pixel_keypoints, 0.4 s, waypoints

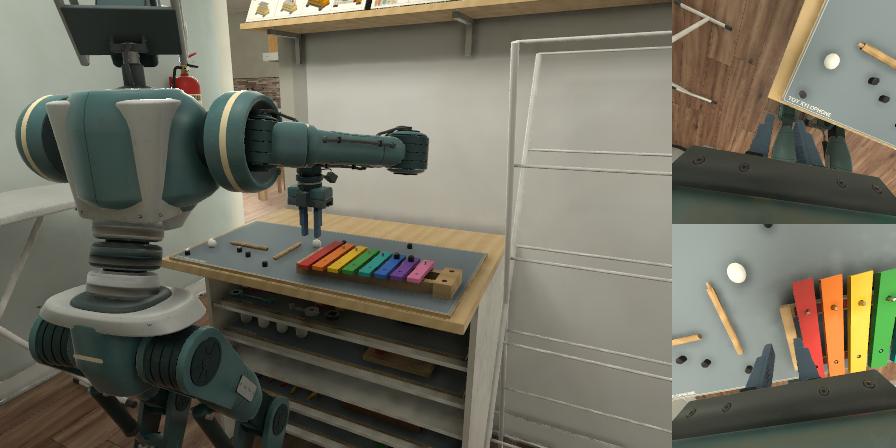R -65 20 1208, 1 96 28, 88 12 -46, 28. L -467 -23 1266, 2 96 29, 95 7 -30, 28. Base. Camera 460, -2 -96 -29

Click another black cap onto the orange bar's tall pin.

R423447553 L325422500338487500324485500 B500500500
